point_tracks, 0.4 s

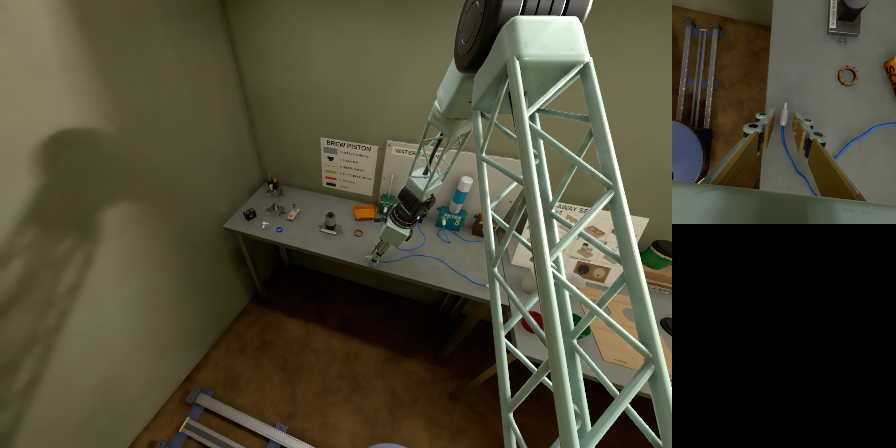R 160 131 1018, -26 62 74, 39 -63 67, 35. Base. Camera 1588, 0 -72 -69
0: (386.1, 238.1, 0.929)
1: (372.0, 259.7, 1.000)
2: (375.9, 250.1, 1.036)
base: (0.000, 0.000, 0.000)

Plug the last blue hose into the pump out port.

0: (386.0, 238.5, 0.930)
1: (372.0, 260.0, 1.001)
2: (375.9, 250.4, 1.038)
